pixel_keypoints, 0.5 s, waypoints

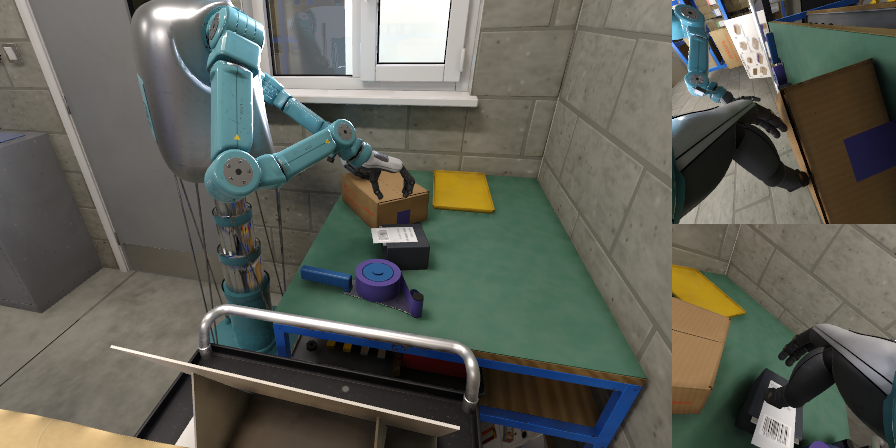R 151 -84 987, 23 77 60, 97 -16 -18, 50, tips 15 14 124, 22 79 125, 4 79 126. L 113 -181 1271, 88 48 3, 21 -43 88, 70, tips 15 -4 124, 21 -89 125, 4 -89 125. Base. Camera 1409, -3 -87 -49

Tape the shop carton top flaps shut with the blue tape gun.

R548393501541455501570449500t500499500i500500500m500499500 L504401483535422482534433490t511494500i501504501m500500500 B507534486
